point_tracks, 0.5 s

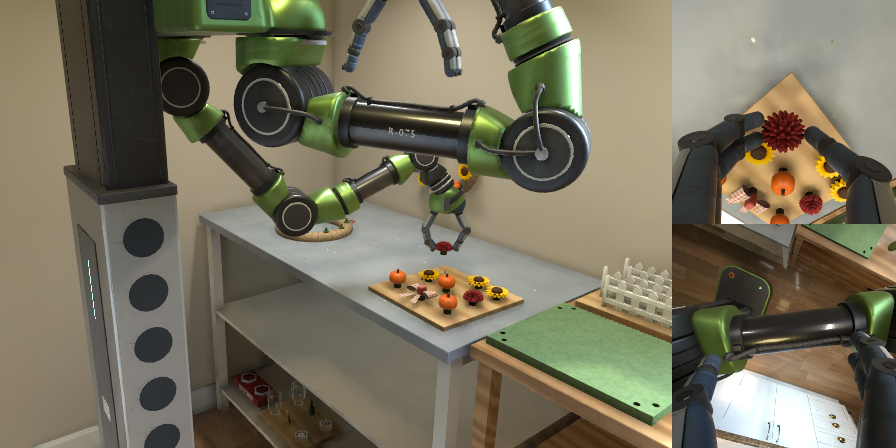R 86 -217 777, -2 95 30, 90 15 -42, 126, tips 0 -75 146, 12 74 147, -12 74 147. L 277 52 1474, 0 95 30, 98 6 -18, 40, tips 0 29 146, 12 -28 147, -12 -28 147. Base. Camera 1371, 1 -96 -30
0: (403.8, -34.9, 0.741)
1: (349.8, 60.2, 0.808)
2: (452.1, 63.7, 0.747)
3: (0.000, -0.075, 0.146)
4: (0.012, 0.074, 0.147)
5: (-0.012, 0.074, 0.147)
10: (446.2, 198.1, 1.438)
11: (455.5, 244.2, 1.469)
12: (431.5, 242.7, 1.479)
13: (0.000, 0.029, 0.146)
14: (0.012, -0.028, 0.147)
15: (-0.012, -0.028, 0.147)
base: (0.000, 0.000, 0.000)

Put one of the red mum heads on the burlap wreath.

0: (403.7, -35.0, 0.741)
1: (349.8, 60.2, 0.808)
2: (452.1, 63.6, 0.747)
10: (416.4, 177.0, 1.512)
11: (425.1, 221.1, 1.545)
12: (403.1, 220.3, 1.550)
14: (0.012, -0.027, 0.147)
15: (-0.012, -0.027, 0.147)
